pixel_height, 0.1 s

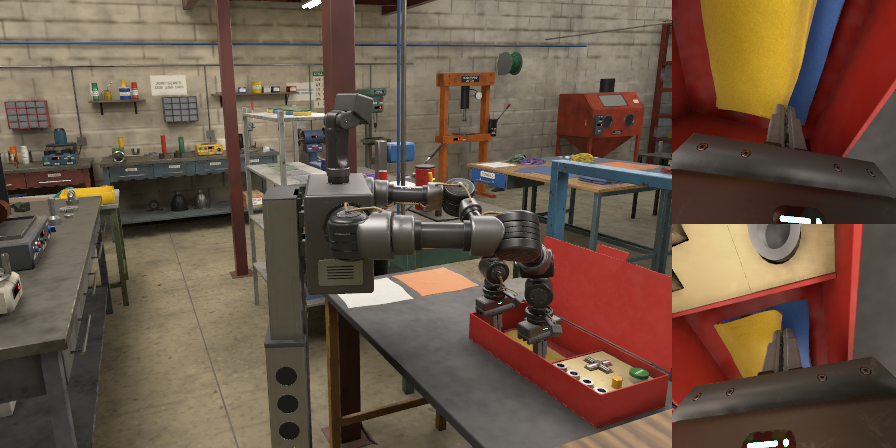R 546 734 1314, 10 99 4, -93 11 -35, 2. L 477 734 1490, 10 99 3, -93 10 -36, 2. Base. Camera 773, -1 25 97, 100 3 0

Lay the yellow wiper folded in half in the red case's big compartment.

R539359039500500500522 L495331039500500500522 B500500500
